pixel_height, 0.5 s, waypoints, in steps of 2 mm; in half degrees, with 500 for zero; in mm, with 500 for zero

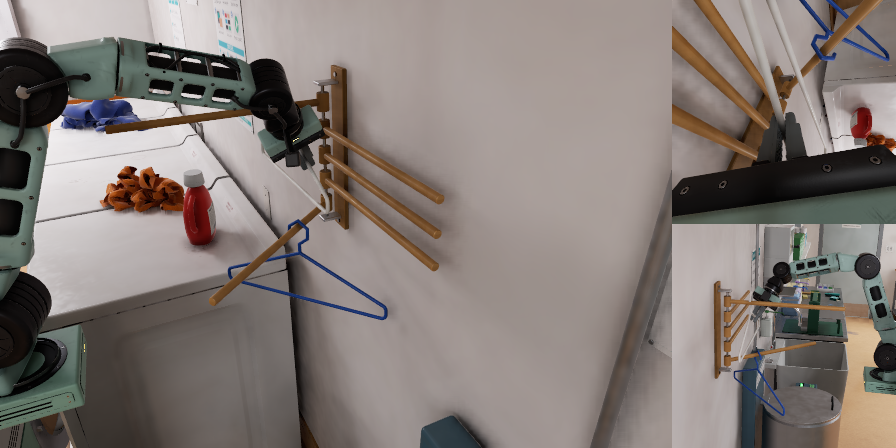R -69 345 968, 21 77 60, -89 41 -21, 6. Camera 1815, -1 45 89, 100 2 0

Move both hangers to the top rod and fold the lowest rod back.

R304170722500500500494
